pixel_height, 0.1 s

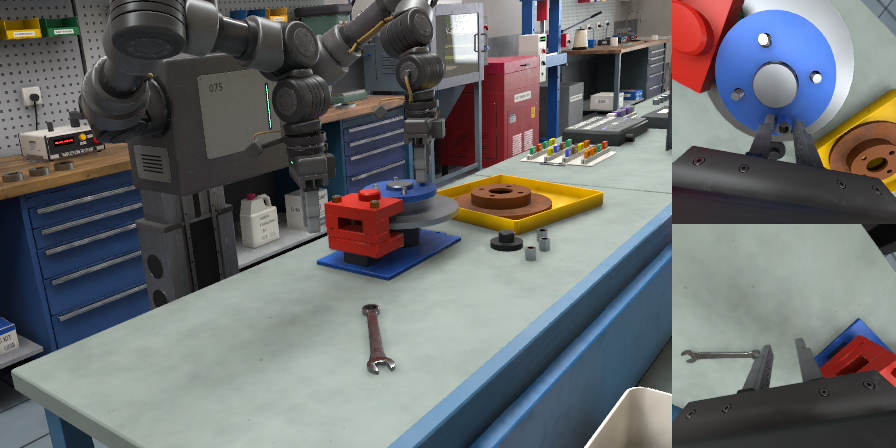R -64 318 1087, 0 100 0, -22 0 98, 32. L 158 308 1346, 0 100 0, 34 0 94, 27. Base. Camera 459, -2 29 96, 100 7 0

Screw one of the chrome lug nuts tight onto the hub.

R311221142500500500500 L422174152500498500504 B500500500
